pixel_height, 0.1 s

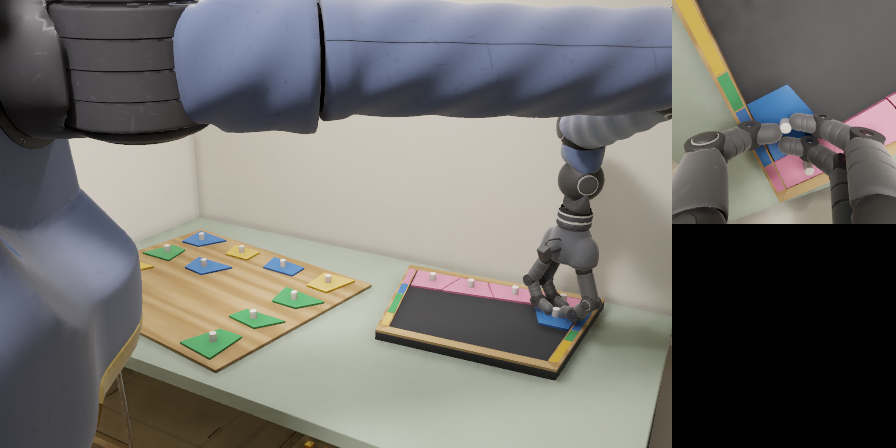R 418 574 1121, -3 100 2, -53 -3 85, 1, tips 0 -14 158, 15 15 160, -15 4 157. Base. Camera 600, 0 33 94, 100 0 0

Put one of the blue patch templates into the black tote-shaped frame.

R559314023500500500499t500505498i500492496m500500500 B500500500
